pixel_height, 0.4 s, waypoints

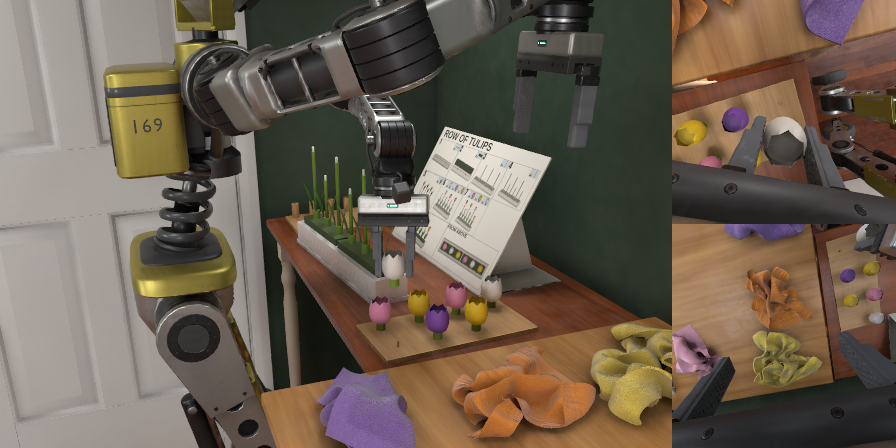R 265 154 837, -8 100 -3, -29 0 96, 110. L 79 400 994, -2 98 -17, -98 1 17, 38. Base. Camera 546, -1 31 95, 100 4 0

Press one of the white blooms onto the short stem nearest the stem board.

R547129393 L375187261500499500462 B500500500
